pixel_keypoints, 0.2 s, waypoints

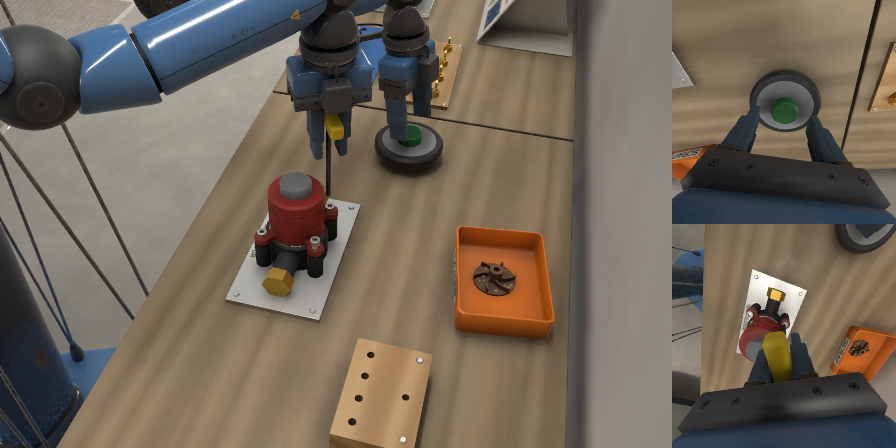R -10 -103 888, -1 72 69, 97 -17 20, 22. L 119 -165 1092, 12 77 63, 55 -57 60, 66. Base. Camera 711, 2 -72 -70

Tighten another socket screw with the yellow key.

R478247514475374510482362515 L569239499586326500560364499 B500501500
